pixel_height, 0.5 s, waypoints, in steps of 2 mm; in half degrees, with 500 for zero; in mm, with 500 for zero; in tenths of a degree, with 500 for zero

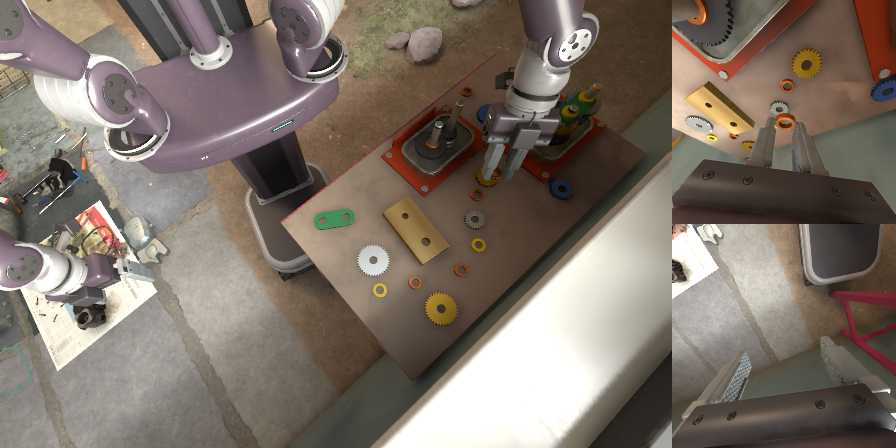R -485 591 89, 0 100 0, 91 0 42, 94. L 262 523 283, -4 92 -38, 99 -1 -13, 25. Base. Camera 1453, -8 94 34, 100 8 0

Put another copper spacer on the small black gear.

R123285431500500500500 L466092495501504500475 B500500500
